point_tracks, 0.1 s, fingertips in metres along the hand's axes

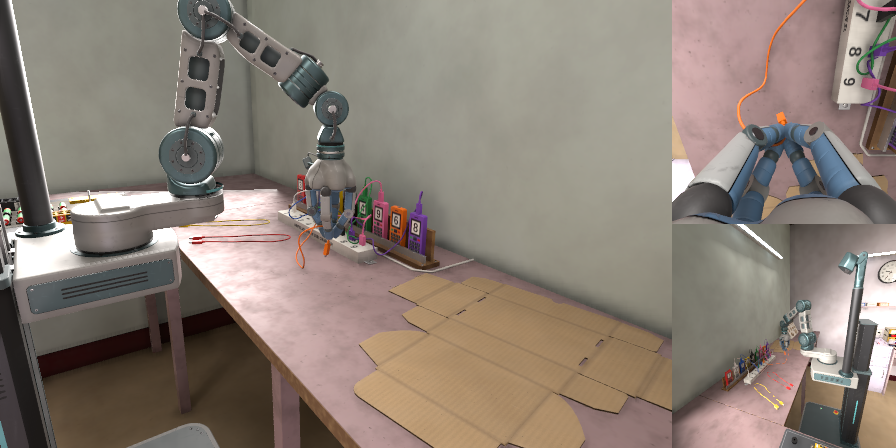R -13 11 984, -1 95 30, 98 7 -19, 0, tips 0 -9 161, 11 0 160, 0 10 160, -10 0 161. Base. Camera 416, 1 -95 -30
0: (329.5, 174.9, 0.948)
1: (324.9, 227.7, 0.986)
2: (333.7, 228.3, 0.982)
3 thumb: (0.000, -0.009, 0.161)
4 index: (0.011, 0.000, 0.160)
5 middle: (0.000, 0.010, 0.160)
6 ring: (-0.010, 0.000, 0.161)
base: (0.000, 0.000, 0.000)

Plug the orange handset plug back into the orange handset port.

0: (328.4, 183.4, 0.951)
1: (323.9, 235.7, 0.988)
2: (332.6, 236.4, 0.985)
3 thumb: (0.000, 0.007, 0.152)
4 index: (-0.009, 0.000, 0.149)
5 middle: (0.000, -0.009, 0.149)
6 ring: (0.011, 0.000, 0.149)
